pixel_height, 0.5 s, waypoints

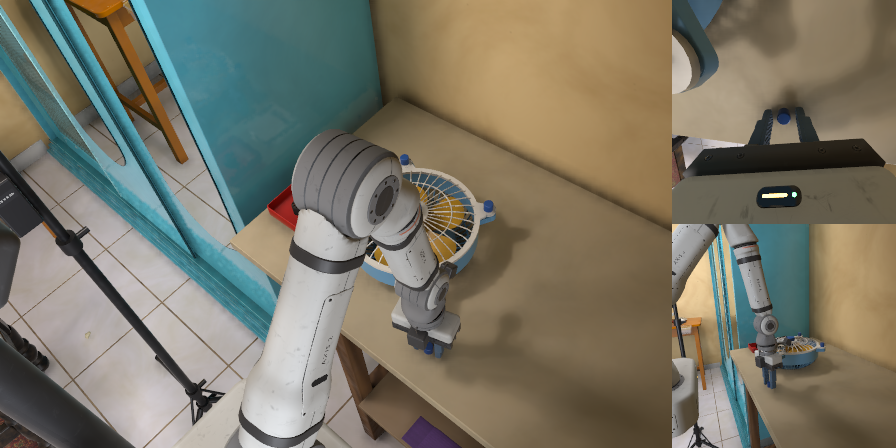R 2 1081 540, 0 100 1, 88 0 -48, 33. Camera 1095, -12 78 61, 99 16 0

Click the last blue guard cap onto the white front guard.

R427345015500500500467
